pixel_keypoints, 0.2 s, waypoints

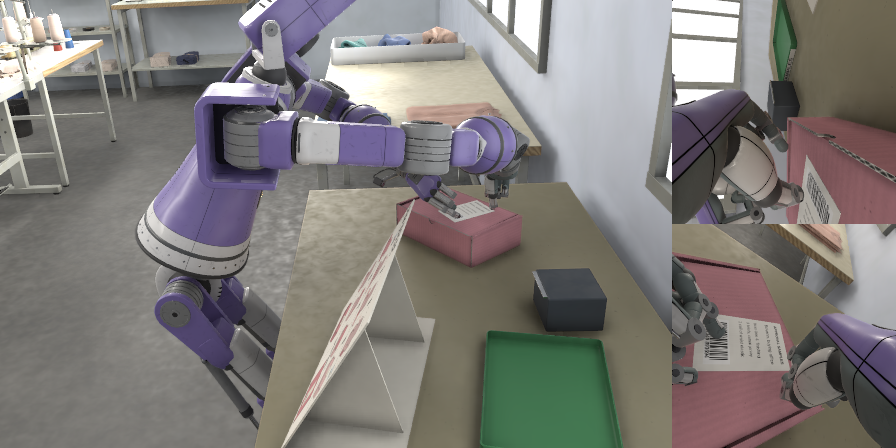R 368 -34 1608, 3 92 40, 15 -40 91, 0, tips 14 58 114, 21 42 64, 5 40 65, -10 38 59. L 278 -34 1614, 80 55 23, -5 -33 94, 24, tips 13 -20 125, 17 -74 125, 6 -44 74, -10 -40 66. Base. Camera 1579, -5 -90 -43

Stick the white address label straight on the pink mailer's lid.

R649409494646484496646479496t499503498i500499500m500499500r500500500 L576438503613477500616483504t500500500i499500500m500500499r500500500 B500500500
